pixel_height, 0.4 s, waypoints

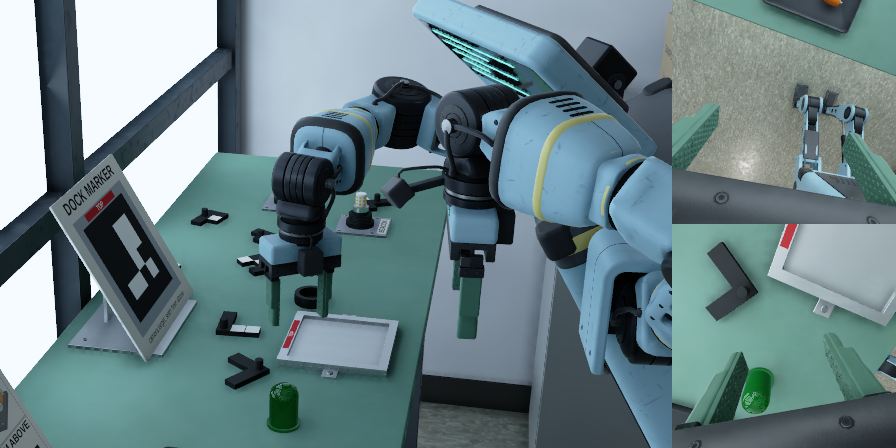R -32 730 1471, -1 100 0, 90 1 44, 68. L 158 529 1101, 0 100 0, 6 0 100, 110. Base. Camera 849, 1 37 93, 100 -3 0

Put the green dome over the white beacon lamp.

R282354106500500500500 L463302320500500500500 B500500500
